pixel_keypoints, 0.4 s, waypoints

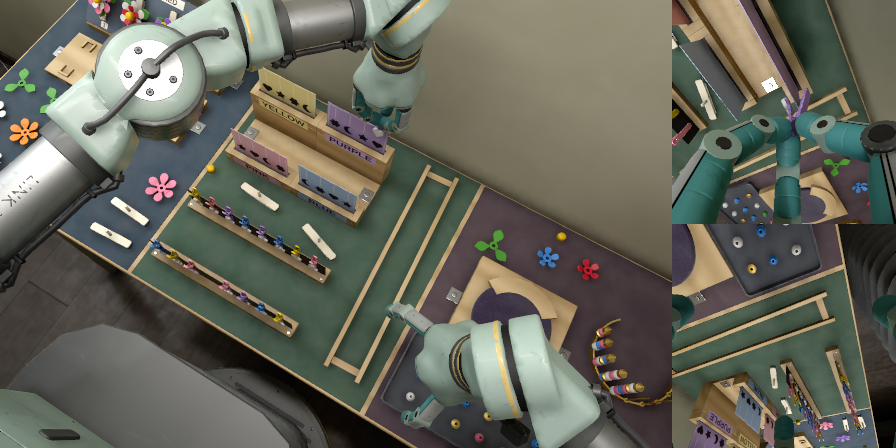R 120 173 686, -14 22 97, -98 9 -16, 135, tips 0 -76 146, 65 37 147, -65 38 146. L 67 -156 803, -4 35 94, 48 -82 32, 3, tips 0 18 144, 4 1 145, -6 1 144. Base. Camera 897, 3 -36 -93

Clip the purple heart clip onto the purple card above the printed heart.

R627705500651689500532713499t500500500i500500500m500500500 L552283528548337528535370520t500478488i469515472m530514474 B500500500
